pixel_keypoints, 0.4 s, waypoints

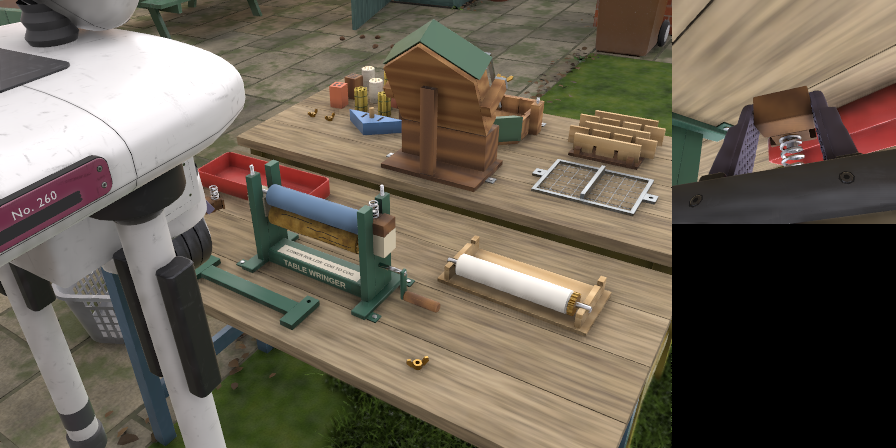R -322 -49 1572, 50 58 64, -47 -43 77, 43. Base. Camera 1636, -6 -84 -53

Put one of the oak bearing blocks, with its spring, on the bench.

R338452522372501527364488520 B500500500
